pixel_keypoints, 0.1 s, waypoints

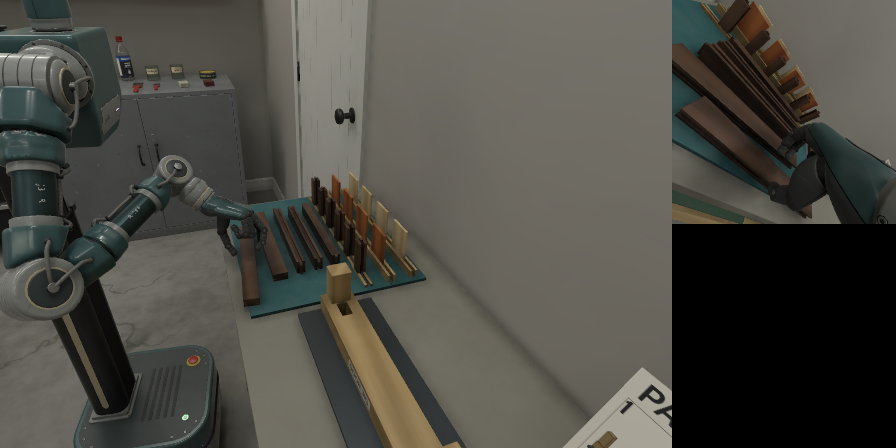R -209 54 919, 21 94 25, 96 -25 12, 42, tips 15 19 124, 24 75 125, 7 75 125, -10 40 66, -21 39 59. Base. Camera 571, 1 -86 -51

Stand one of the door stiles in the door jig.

R395459499395539500425527501t500500500i500500500m500500500r500500499l500500500 B500500500
